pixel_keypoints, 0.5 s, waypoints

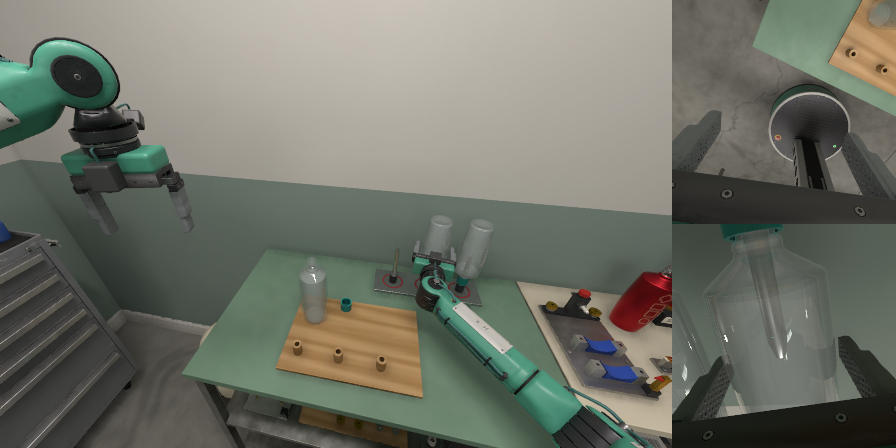R 324 80 857, 34 -51 79, -94 -18 29, 96. L -301 1 418, 0 84 54, 100 -3 5, 110. Base. Camera 705, 0 -84 -54

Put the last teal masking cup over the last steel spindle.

R589588413609548422569547433 L279388499 B500500500
